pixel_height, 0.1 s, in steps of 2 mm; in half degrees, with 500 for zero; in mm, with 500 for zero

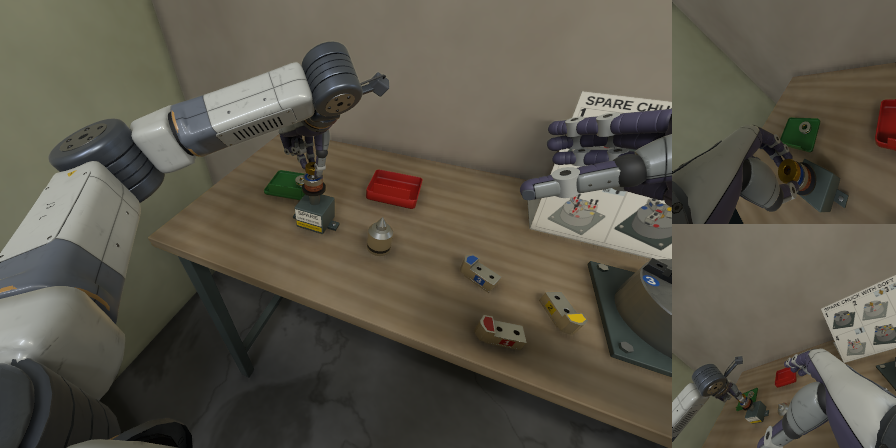R 193 135 236, -72 42 56, 61 -1 79, 96, tips 15 -12 123, 21 106 124, 4 106 125, -13 107 122, -28 104 102. L -48 325 533, 0 100 1, 52 1 -85, 27, tips 16 -25 124, 24 -67 126, 6 -66 125, -11 -43 56, -22 -42 51. Camera 1319, 0 68 74, 100 0 0

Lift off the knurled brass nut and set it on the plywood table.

R551156592 L312165497500500500485t503487497i499508498m500504499r500500500l501500500
